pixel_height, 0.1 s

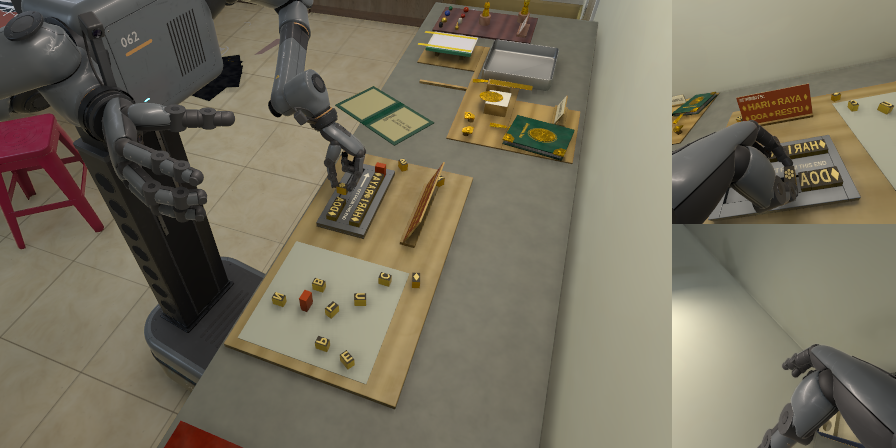R -150 327 421, 99 12 -11, -11 -4 -99, 96, tips 17 -13 122, 29 106 123, 6 107 125, -18 107 121. L -20 780 864, -15 91 -38, -98 -10 14, 9, tips 16 -28 124, 25 -63 125, 6 -44 69, -13 -41 61. Camera 849, -3 73 69, 100 5 0

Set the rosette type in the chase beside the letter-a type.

R208149522 L343183067500500500491t501494499i500506498m500500500r500500500
